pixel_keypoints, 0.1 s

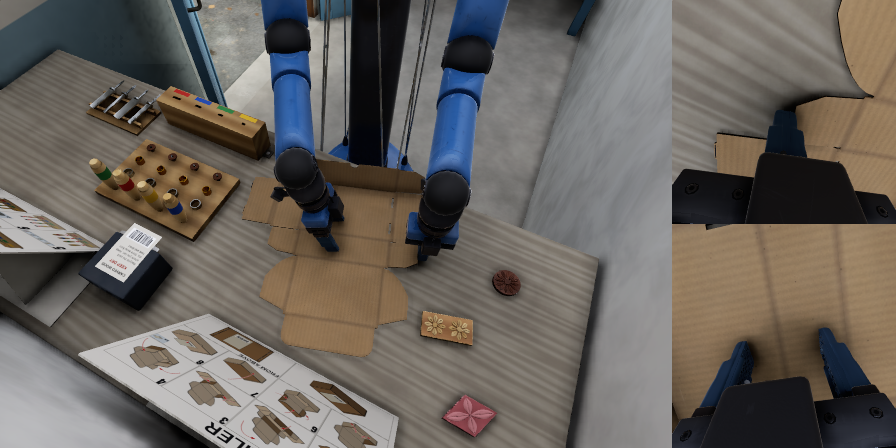R -4 18 864, 31 53 79, -16 85 -50, 69. L 190 63 831, 2 51 86, -99 -13 10, 0. Base. Camera 770, -1 -51 -86

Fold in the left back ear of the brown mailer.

R479469510501488510494541507 L594497489578539491587540491 B500500500
